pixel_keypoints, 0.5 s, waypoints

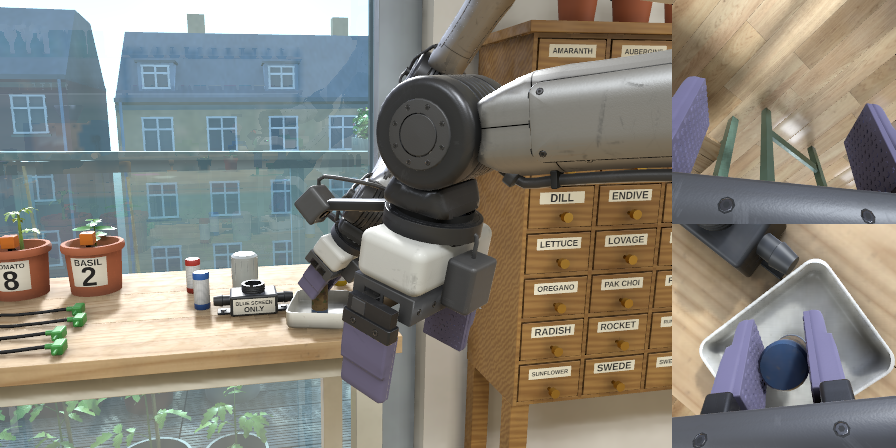R -33 99 922, -52 70 49, 55 -17 82, 28. L 57 98 431, -10 93 35, 69 -19 70, 94. Base. Camera 331, -1 -98 -19

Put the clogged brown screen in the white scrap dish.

R518514500467596489492580511 L597470500
